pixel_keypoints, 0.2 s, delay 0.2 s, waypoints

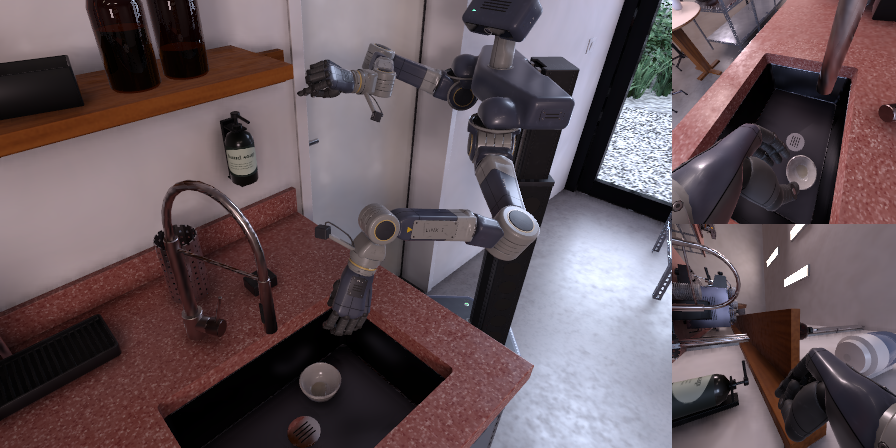R -87 -339 1128, -96 24 15, -18 -11 -98, 0, tips 21 44 80, 18 47 124, 6 44 74, -10 40 66, -22 39 60. L -12 194 952, -34 51 79, 9 -82 57, 35, tips 15 -21 125, 21 -72 126, 4 -72 125, -13 -73 122, -27 -74 110. Camera 1705, -2 -82 -57

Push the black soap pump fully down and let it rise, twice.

done
